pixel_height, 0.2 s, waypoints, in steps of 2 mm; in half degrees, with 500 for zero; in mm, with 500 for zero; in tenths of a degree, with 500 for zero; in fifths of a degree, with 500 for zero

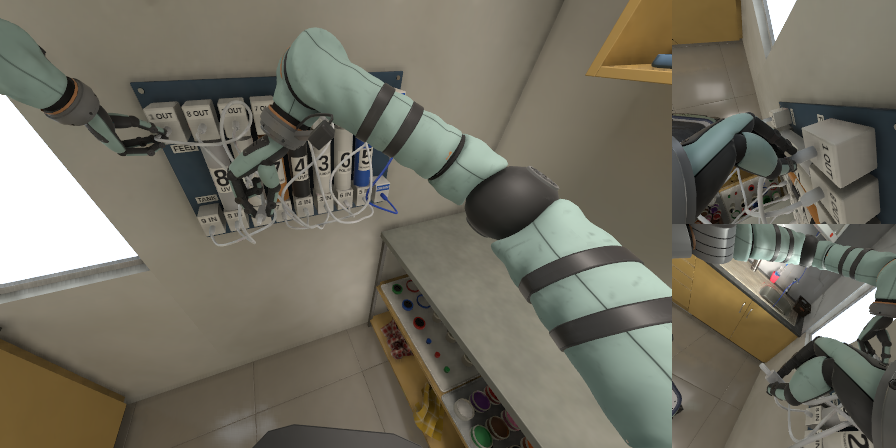R -119 209 286, 1 100 -8, -99 0 -17, 3, tips 14 28 105, 13 49 105, 6 38 53. L -351 146 453, 46 28 84, 38 -92 10, 0, tips 9 -31 104, 19 -46 106, 3 -41 104. Base. Head 4 38. Camera 1502, 0 64 77, 100 0 0

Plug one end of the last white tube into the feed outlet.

R251224636500500500497t500526489i505476487m500500500 L158134678500500500500t504495499i499503499m500496501
